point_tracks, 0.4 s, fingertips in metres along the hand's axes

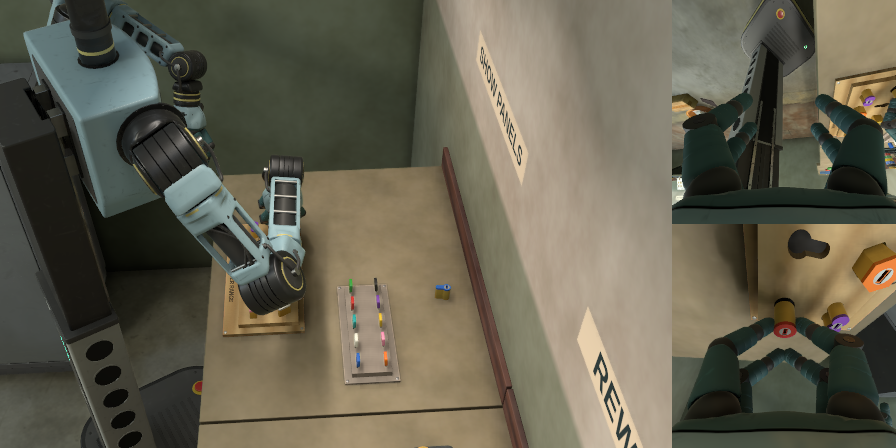R -126 -21 1766, -11 38 92, -97 17 -19, 17, tips 19 -15 130, 19 18 131, -19 6 126, -19 -6 127. L -347 -142 1793, -8 95 32, 98 14 -16, 64, tips 18 40 131, 19 -40 131, -19 -40 131, -19 40 131. Base. Camera 1255, -1 -73 -68
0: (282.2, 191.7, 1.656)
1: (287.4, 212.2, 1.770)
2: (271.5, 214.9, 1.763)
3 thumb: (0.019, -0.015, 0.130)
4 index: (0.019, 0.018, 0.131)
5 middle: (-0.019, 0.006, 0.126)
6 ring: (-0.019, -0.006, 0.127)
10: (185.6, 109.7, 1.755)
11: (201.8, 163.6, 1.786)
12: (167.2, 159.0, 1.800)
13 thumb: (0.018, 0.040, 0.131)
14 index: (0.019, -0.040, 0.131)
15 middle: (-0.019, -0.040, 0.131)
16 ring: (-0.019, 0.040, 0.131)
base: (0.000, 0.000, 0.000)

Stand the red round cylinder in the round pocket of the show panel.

0: (282.8, 194.9, 1.663)
1: (284.3, 215.7, 1.775)
2: (274.7, 217.5, 1.771)
3 thumb: (0.019, 0.000, 0.124)
4 index: (0.019, -0.008, 0.119)
5 middle: (-0.019, -0.006, 0.121)
6 ring: (-0.019, 0.006, 0.121)
10: (185.7, 109.7, 1.755)
11: (201.9, 163.6, 1.786)
12: (167.2, 158.9, 1.800)
15 middle: (-0.019, -0.040, 0.132)
16 ring: (-0.019, 0.041, 0.131)
